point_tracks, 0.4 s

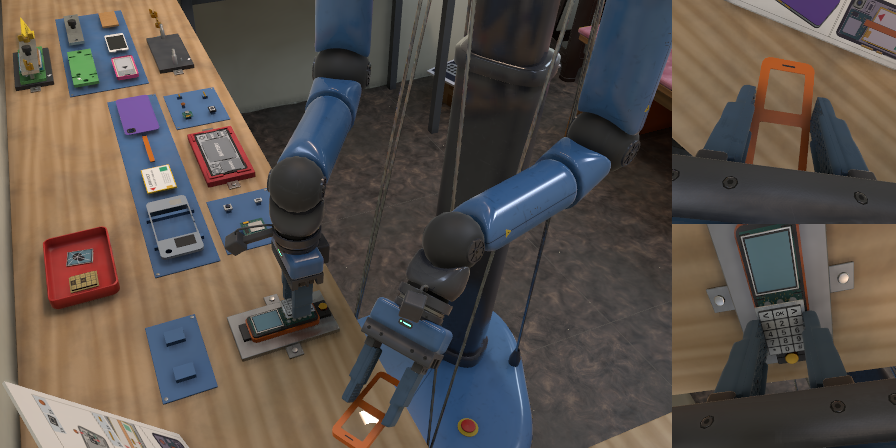R -61 118 1000, -4 77 64, -38 -60 70, 32. L 44 221 787, -45 89 -4, -81 -39 43, 47. Base. Camera 796, 1 -76 -66
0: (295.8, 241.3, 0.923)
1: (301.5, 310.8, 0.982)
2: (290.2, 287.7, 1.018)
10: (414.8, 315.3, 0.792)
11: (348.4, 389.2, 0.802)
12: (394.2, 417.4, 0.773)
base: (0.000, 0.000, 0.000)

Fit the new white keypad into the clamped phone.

0: (295.6, 244.9, 0.928)
1: (301.4, 313.1, 0.988)
2: (290.6, 291.3, 1.023)
10: (414.7, 315.6, 0.792)
11: (351.6, 391.6, 0.799)
12: (390.7, 415.7, 0.774)
